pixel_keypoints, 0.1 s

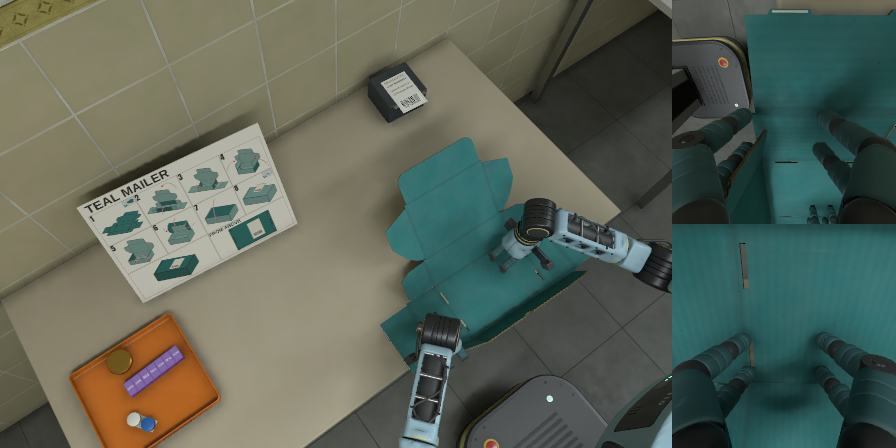R 427 77 1397, 1 40 92, -82 53 -23, 58, tips 18 -37 131, 19 36 131, -19 37 131, -19 -37 131. L 242 271 1303, 19 28 94, -54 -77 34, 57, tips 18 37 131, 19 -37 131, -19 -37 131, -19 37 131. Base. Camera 1331, -1 -40 -92

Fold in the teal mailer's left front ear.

R685520507684534507658562506t499498500i500502500m500498501r500503500 L601643502590630503612675501t500500500i500500500m500501500r500500500 B500500500
